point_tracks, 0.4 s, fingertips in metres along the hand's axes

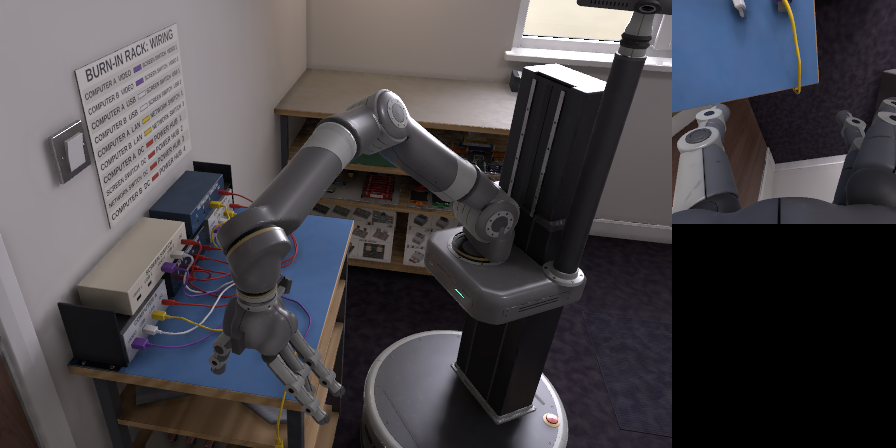R -123 261 895, -3 85 53, 91 24 -34, 150, tips 0 -88 177, 30 123 158, 0 85 179, -30 125 157. Base. Camera 756, 3 -85 -52
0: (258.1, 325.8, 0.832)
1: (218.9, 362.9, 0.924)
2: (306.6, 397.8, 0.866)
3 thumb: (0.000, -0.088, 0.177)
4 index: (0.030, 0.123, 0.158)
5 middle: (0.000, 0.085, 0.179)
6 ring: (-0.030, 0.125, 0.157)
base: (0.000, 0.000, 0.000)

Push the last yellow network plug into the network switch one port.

0: (260.1, 325.4, 0.836)
1: (228.7, 366.8, 0.921)
2: (301.0, 392.9, 0.876)
3 thumb: (0.000, -0.073, 0.176)
4 index: (0.030, 0.125, 0.157)
5 middle: (0.000, 0.067, 0.178)
